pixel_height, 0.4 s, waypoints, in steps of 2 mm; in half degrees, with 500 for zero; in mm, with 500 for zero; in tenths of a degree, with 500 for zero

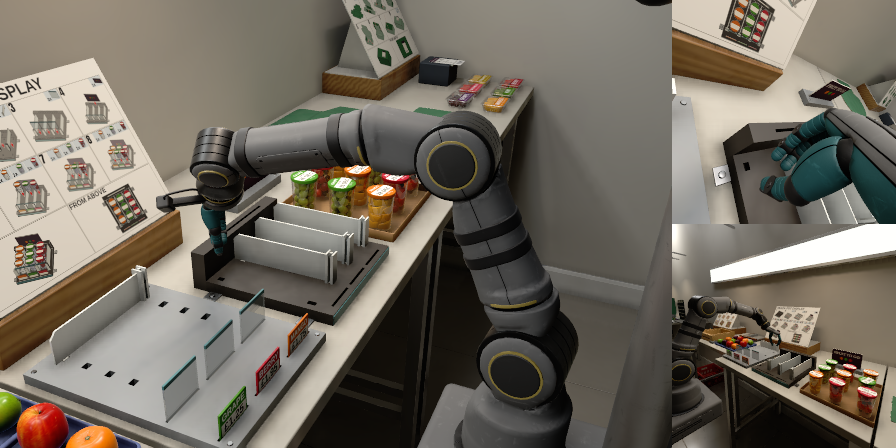R -178 494 915, 3 100 3, -21 -3 98, 17, tips 12 24 105, 17 55 105, 3 54 105. Base. Camera 1401, 1 45 89, 100 -2 0

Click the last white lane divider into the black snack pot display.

R155259453497442501499t500500499i500500500m500500500 B500500500
